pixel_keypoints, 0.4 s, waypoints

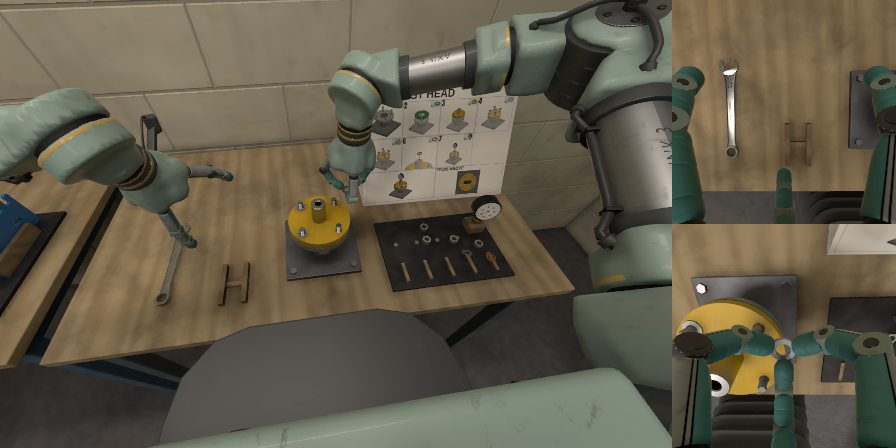R 26 -75 588, -4 54 84, 92 36 -19, 17, tips 0 -18 133, 14 8 133, -14 8 132. L -277 -45 495, -7 17 98, 80 -58 16, 142, tips 0 82 147, 71 -41 147, -71 -41 147. Base. Head -8 52. Camera 1391, 0 -62 -79

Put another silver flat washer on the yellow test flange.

R496383507492449494501453497t500505497i493496495m507496495 L314430500390429499316499501t500500500i500500500m501500500 B500500500
